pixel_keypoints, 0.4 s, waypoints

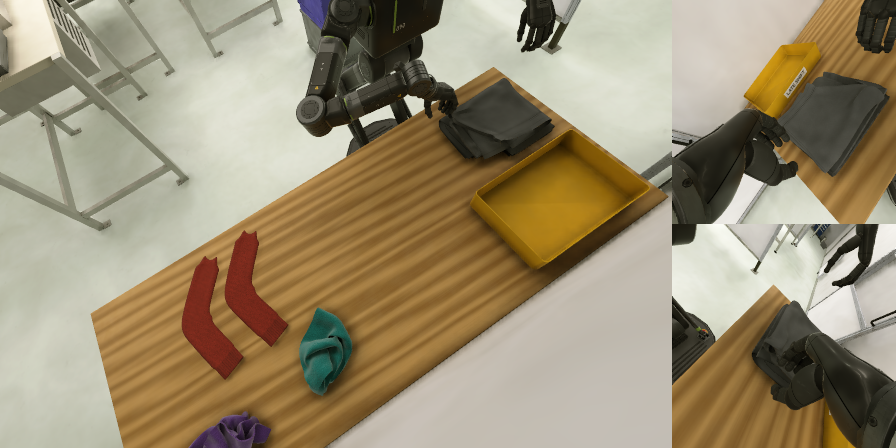R 335 -378 1060, 18 46 87, 83 -54 11, 30, tips 15 24 124, 21 70 125, 4 69 125, -12 70 122, -28 72 109. L 603 -584 1019, 14 40 90, -13 -90 42, 33, tips 15 -23 125, 21 -70 125, 4 -70 125, -12 -71 121, -28 -73 109. Base. Camera 1786, -14 -40 -91

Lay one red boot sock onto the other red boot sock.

R602285500593335501603326499t500500500i500500500m500501500r500500500l500500500 L699169479677221481689234481t500501500i500499500m500500500r500501500l500500500 B500499500
